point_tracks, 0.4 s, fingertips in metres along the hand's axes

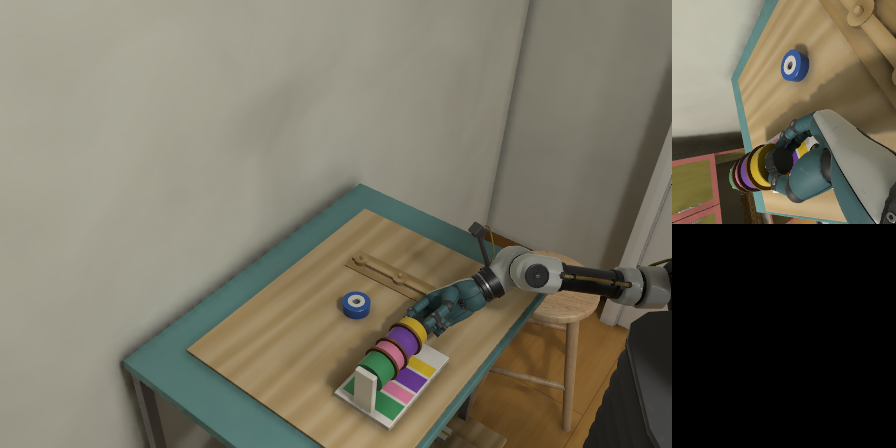R 154 184 1263, -62 48 -62, -60 23 77, 27, tips 15 26 124, 23 69 125, 6 68 125, -10 41 65, -22 39 58. Base. Camera 1021, 2 -78 -62
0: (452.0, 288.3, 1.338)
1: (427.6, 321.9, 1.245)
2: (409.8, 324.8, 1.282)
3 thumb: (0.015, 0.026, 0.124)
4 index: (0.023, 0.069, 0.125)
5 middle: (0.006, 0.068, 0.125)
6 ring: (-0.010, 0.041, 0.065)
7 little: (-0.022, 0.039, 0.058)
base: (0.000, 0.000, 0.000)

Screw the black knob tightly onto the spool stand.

0: (451.5, 288.4, 1.340)
1: (418.9, 317.7, 1.256)
2: (417.7, 329.5, 1.275)
3 thumb: (0.017, 0.047, 0.118)
4 index: (0.022, 0.060, 0.123)
5 middle: (0.006, 0.059, 0.121)
6 ring: (-0.010, 0.040, 0.061)
7 little: (-0.021, 0.040, 0.054)
